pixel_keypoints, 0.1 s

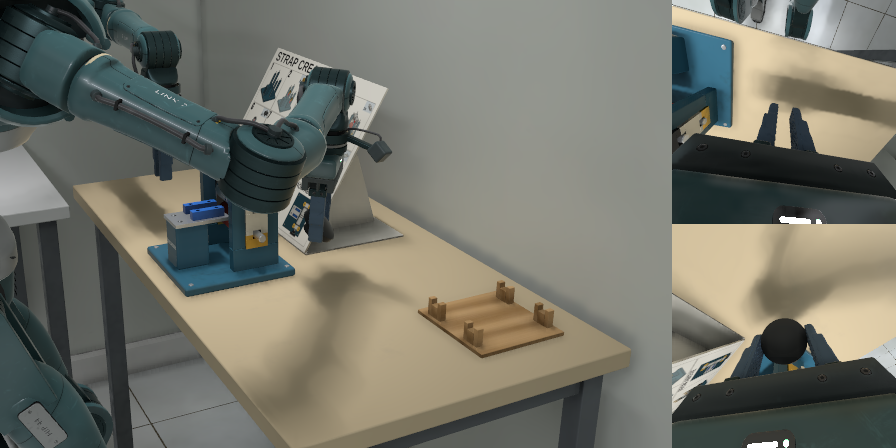R -25 2 1365, -8 93 37, -13 36 -92, 56. L -298 -91 1565, -3 94 35, -47 -32 82, 18. Base. Camera 576, 1 -94 -35

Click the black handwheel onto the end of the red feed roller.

R489396486479494487462516496
